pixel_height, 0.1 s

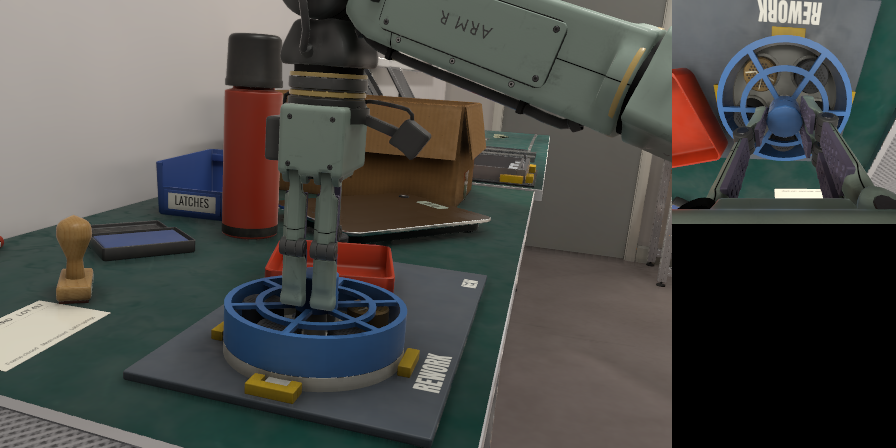R -6 172 536, 0 100 0, -26 0 -96, 36. Camera 247, 1 23 97, 100 -6 0

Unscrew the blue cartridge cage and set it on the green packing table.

R317276075500460500464
